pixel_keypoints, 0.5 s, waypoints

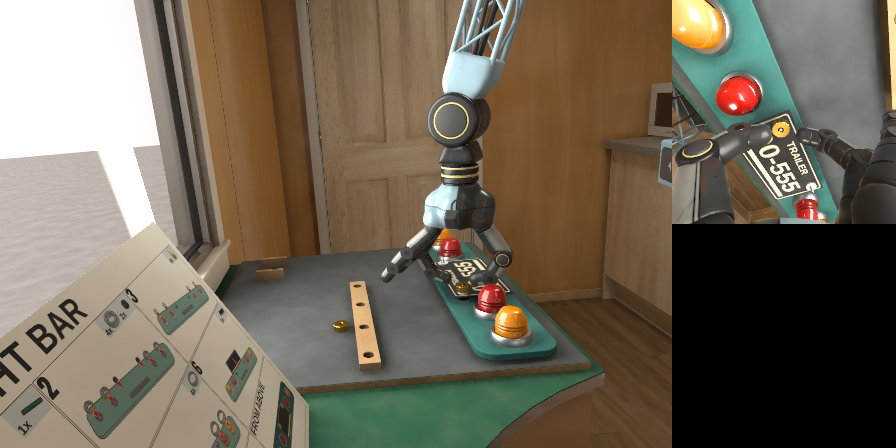R 215 101 808, 8 96 26, -90 -4 42, 29, tips 0 -27 157, 30 124 157, 0 25 160, -30 119 162. Base. Camera 381, -9 -96 -26

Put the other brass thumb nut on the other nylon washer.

R588478478605578495574584462t500498500i500500500m500501500r500502499 B500500500
